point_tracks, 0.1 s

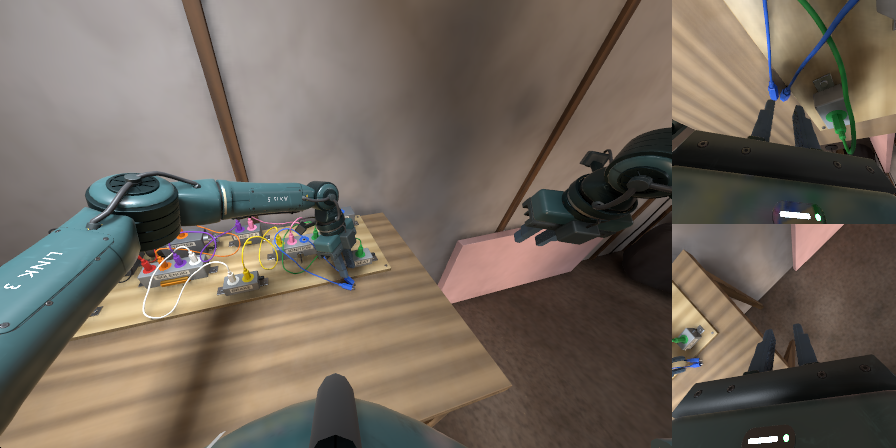R 382 27 439, 10 45 89, 97 17 -19, 26. L 28 115 581, 30 85 44, 51 -53 68, 26. Base. Head 0 38. Camera 505, 0 -79 -62
0: (584.7, 204.2, 0.332)
1: (517.0, 234.5, 0.443)
2: (543.9, 238.7, 0.434)
10: (331.8, 228.6, 0.528)
11: (350.1, 261.4, 0.597)
12: (341.6, 273.4, 0.565)
base: (0.000, 0.000, 0.000)
head: (-0.002, 0.664)

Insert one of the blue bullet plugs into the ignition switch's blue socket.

0: (584.4, 204.3, 0.333)
1: (516.8, 234.5, 0.443)
2: (543.7, 238.7, 0.434)
10: (332.2, 229.6, 0.530)
11: (349.8, 263.1, 0.596)
12: (342.8, 273.0, 0.570)
